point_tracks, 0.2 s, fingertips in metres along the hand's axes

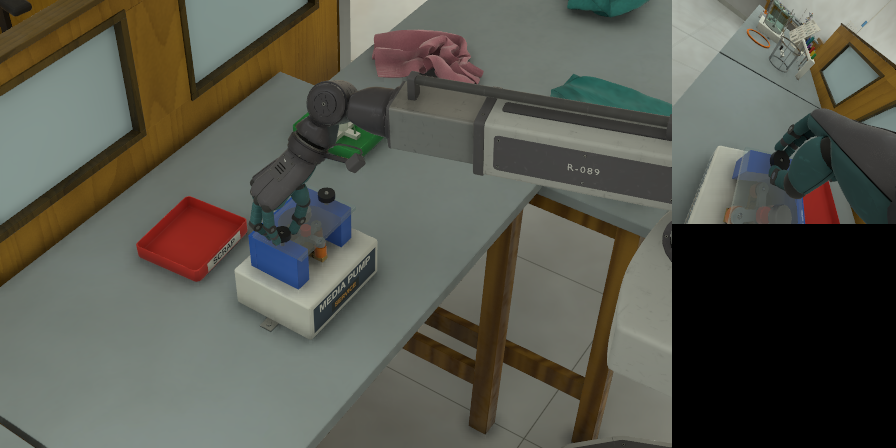R -85 12 1708, 3 73 68, -85 37 -36, 21, tips 16 29 122, 24 64 122, 6 66 123, -8 29 65, -17 31 57. Base. Camera 1337, -2 -74 -67
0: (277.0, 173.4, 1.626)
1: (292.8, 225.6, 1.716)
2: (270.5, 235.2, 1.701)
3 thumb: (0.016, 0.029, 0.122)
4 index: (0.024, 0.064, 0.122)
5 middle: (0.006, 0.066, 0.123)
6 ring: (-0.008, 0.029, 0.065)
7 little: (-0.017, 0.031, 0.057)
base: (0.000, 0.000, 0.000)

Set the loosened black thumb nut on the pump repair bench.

0: (276.2, 171.8, 1.628)
1: (285.0, 224.4, 1.717)
2: (276.3, 234.2, 1.701)
3 thumb: (0.015, 0.058, 0.109)
4 index: (0.022, 0.051, 0.119)
5 middle: (0.005, 0.049, 0.116)
6 ring: (-0.008, 0.029, 0.063)
7 little: (-0.016, 0.031, 0.057)
